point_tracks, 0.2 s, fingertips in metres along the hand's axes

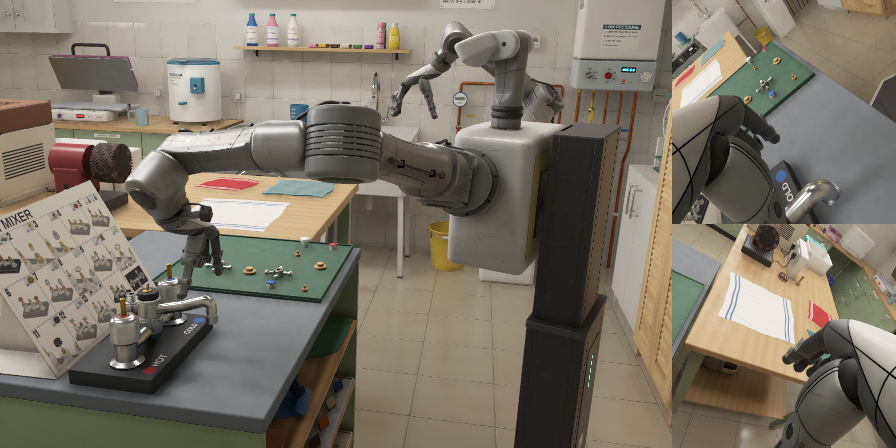R 227 -323 1905, -1 96 28, -86 -16 49, 104, tips 9 -10 133, 25 112 135, 7 113 135, -11 113 131. L -245 104 1200, -2 96 28, -30 26 -92, 73, tips 9 10 133, 16 -112 134, 6 -47 80, -11 -44 71. Base. Camera 1464, 2 -96 -28
0: (415.0, 70.2, 1.871)
1: (432.6, 114.0, 1.875)
2: (393.9, 110.9, 1.936)
3 thumb: (0.009, -0.010, 0.133)
4 index: (0.025, 0.112, 0.135)
5 middle: (0.007, 0.113, 0.135)
6 ring: (-0.011, 0.113, 0.131)
10: (199.1, 216.6, 1.166)
11: (189.0, 288.5, 1.157)
12: (213.7, 271.0, 1.242)
13 thumb: (0.009, 0.010, 0.133)
14 index: (0.016, -0.112, 0.134)
15 middle: (0.006, -0.047, 0.080)
16 ring: (-0.011, -0.044, 0.071)
base: (0.000, 0.000, 0.000)

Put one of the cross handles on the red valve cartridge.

0: (415.0, 70.3, 1.872)
1: (432.6, 114.0, 1.875)
2: (393.9, 110.9, 1.936)
10: (199.0, 207.8, 1.166)
11: (189.0, 279.4, 1.158)
12: (213.5, 262.9, 1.242)
13 thumb: (0.009, 0.008, 0.134)
14 index: (0.016, -0.109, 0.135)
16 ring: (-0.011, -0.044, 0.072)
